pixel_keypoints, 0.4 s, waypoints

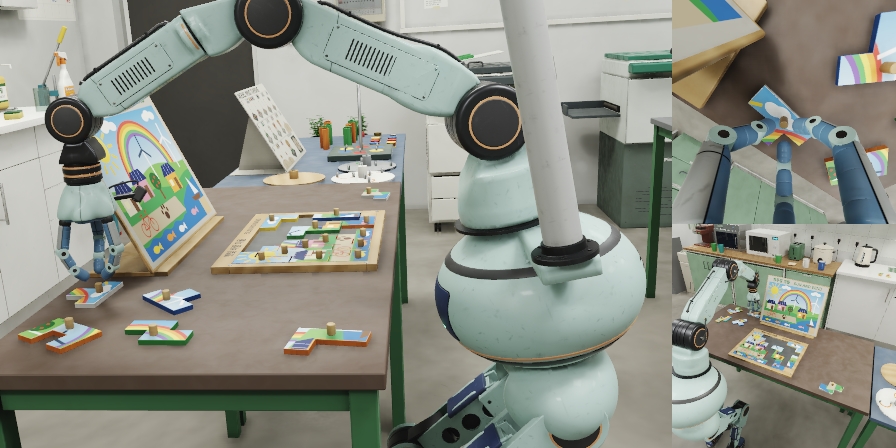R -399 76 1188, 5 97 25, 10 25 -96, 24, tips 0 -20 146, 17 10 146, -17 10 146. Base. Camera 402, -6 -97 -26

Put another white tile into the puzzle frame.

R254482505267579507260593503t500499500m500500500 B500500500
